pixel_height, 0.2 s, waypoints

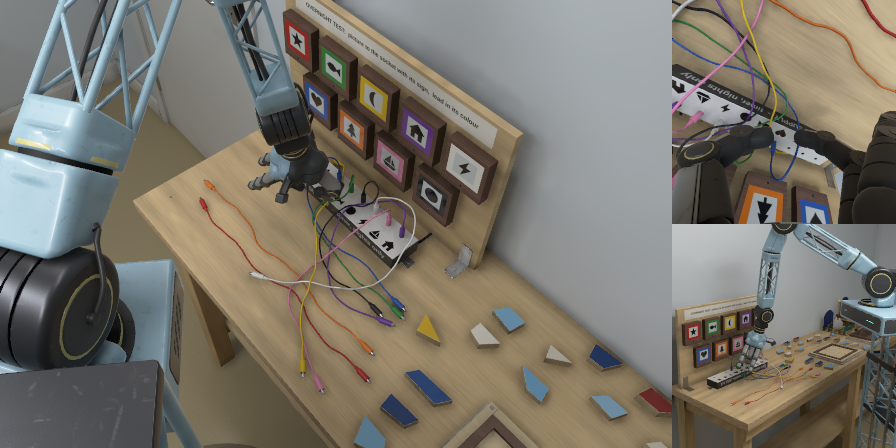R -56 1040 871, 13 97 21, -92 4 39, 24, tips 0 -25 158, 30 122 159, 0 22 160, -30 125 157. Base. Camera 1156, 0 80 60, 100 0 0

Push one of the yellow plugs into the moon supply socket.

R315196103505508509499t500500500i500503497m500500500r500500500 B500500500
